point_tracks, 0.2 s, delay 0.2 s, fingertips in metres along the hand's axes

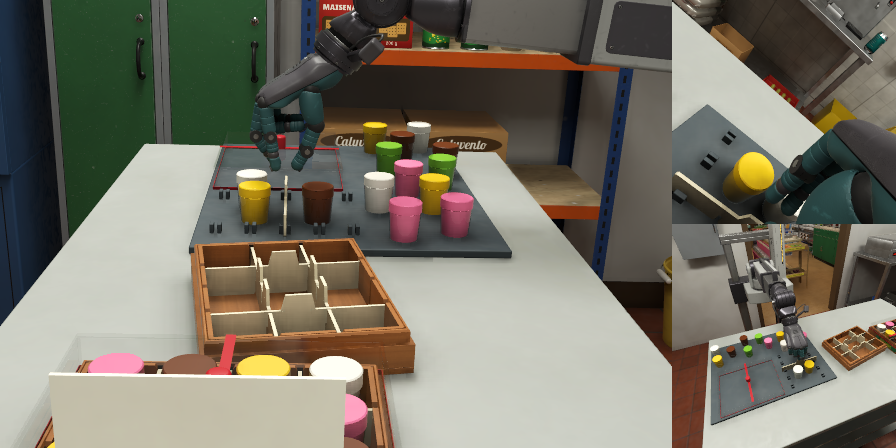R -63 -82 1065, -3 94 33, -100 -2 -5, 12, tips 15 34 122, 23 62 123, 7 62 123, -9 31 78, -18 32 70. Base. Camera 1240, 3 -94 -33
0: (286.7, 63.4, 1.026)
1: (298.2, 158.9, 1.065)
2: (272.5, 158.4, 1.064)
3 thumb: (0.015, 0.034, 0.122)
4 index: (0.023, 0.062, 0.123)
5 middle: (0.007, 0.062, 0.123)
6 ring: (-0.009, 0.031, 0.078)
7 little: (-0.018, 0.032, 0.070)
base: (0.000, 0.000, 0.000)

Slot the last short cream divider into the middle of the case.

0: (287.0, 65.8, 1.028)
1: (298.6, 160.9, 1.068)
2: (272.7, 160.4, 1.066)
7 little: (-0.018, 0.033, 0.071)
